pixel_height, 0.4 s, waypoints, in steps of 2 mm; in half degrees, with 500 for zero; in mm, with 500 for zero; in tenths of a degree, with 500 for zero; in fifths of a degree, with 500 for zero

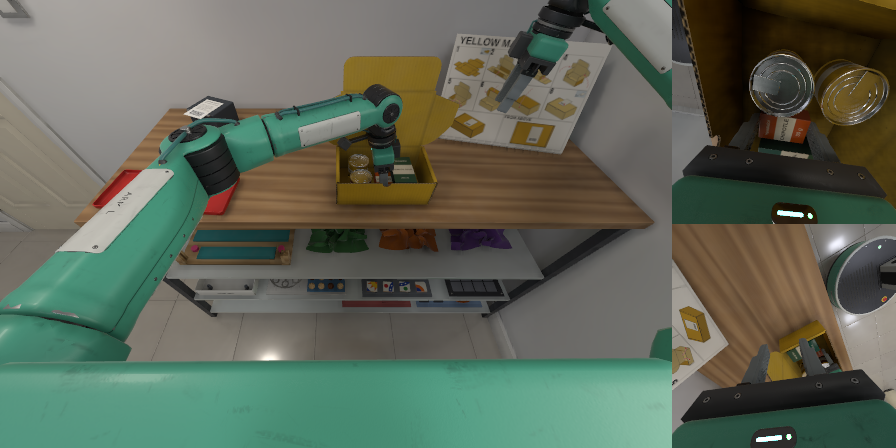R 368 254 538, -14 99 0, -33 -5 -94, 44. L 128 461 518, 16 99 0, -1 0 100, 68. Base. Head 0 52. Camera 1355, 0 79 61, 100 0 0

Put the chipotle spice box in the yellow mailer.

R503100550500500500500 L382172457501500500515 B500500500 E500500
